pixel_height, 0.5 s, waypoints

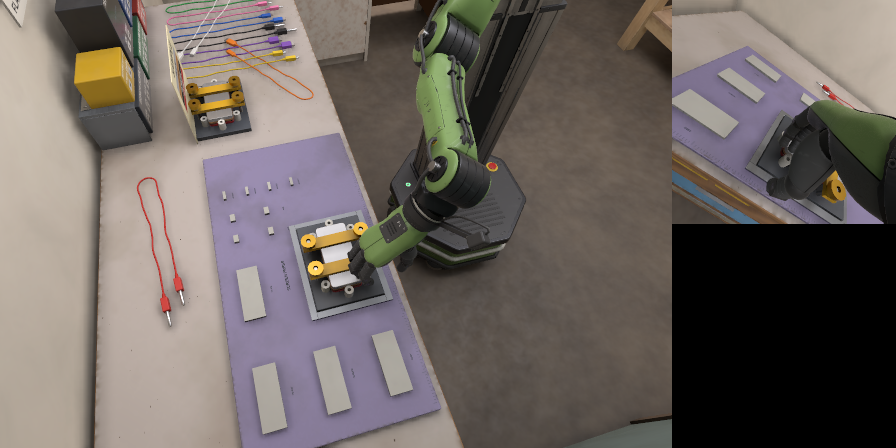R 89 652 289, 7 100 -2, -95 6 -32, 46, tips 15 16 124, 21 77 125, 4 78 125, -13 78 121. Base. Camera 728, 0 86 51, 100 -1 0

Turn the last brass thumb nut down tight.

R378248075502501508499t500500500i500501500m500499500r500500500 B500500500
